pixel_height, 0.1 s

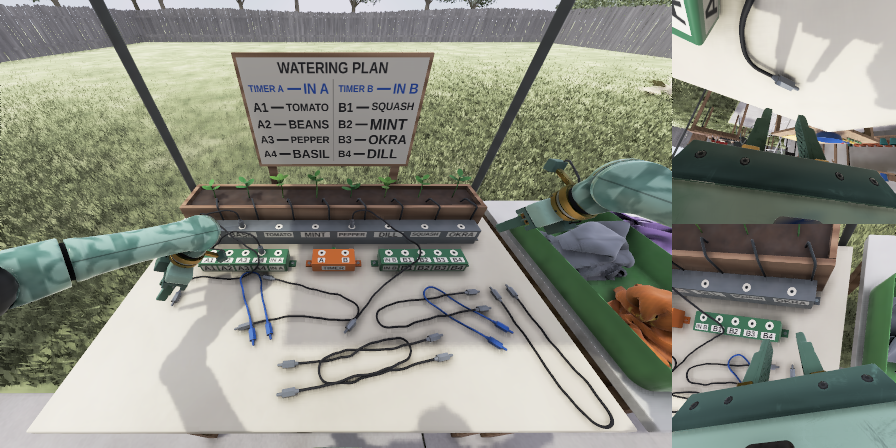R 426 376 401, -16 86 48, 94 -1 34, 34. L -436 508 304, -64 73 -24, 36 0 -93, 34. Base. Head 0 43. Camera 574, 0 68 73, 100 0 0

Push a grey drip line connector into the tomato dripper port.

R508224198 L175277099502510491500 B500500500
